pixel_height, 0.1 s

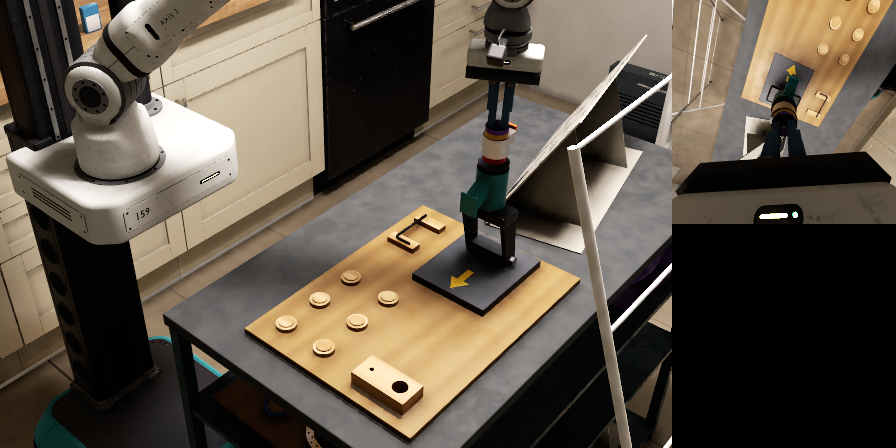R 246 654 1199, -1 100 0, -97 -1 26, 9. Base. Camera 969, -1 58 81, 100 2 0

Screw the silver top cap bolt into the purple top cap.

R498116315499555500499
